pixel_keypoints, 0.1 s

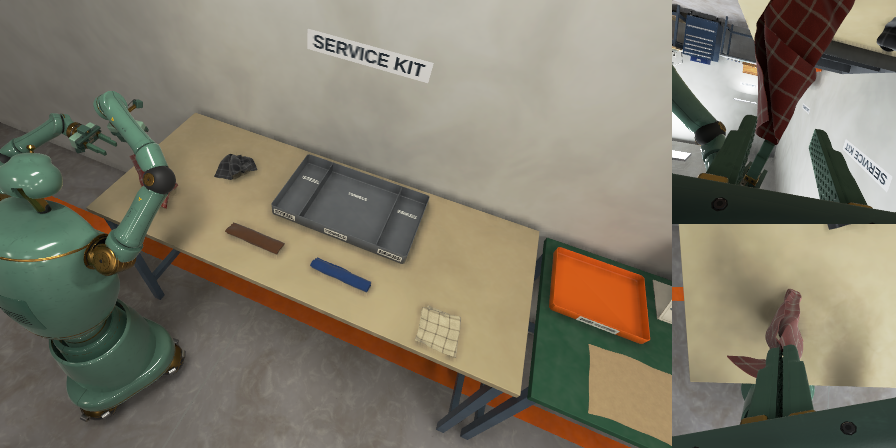R -708 -285 1395, -1 41 91, 98 18 -6, 2. L -884 -296 1494, 90 44 -1, 36 -72 59, 47. Base. Camera 1287, 7 -62 -78

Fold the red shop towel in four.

R289350500304381500307381500 L248363498281376497269392497 B500500500
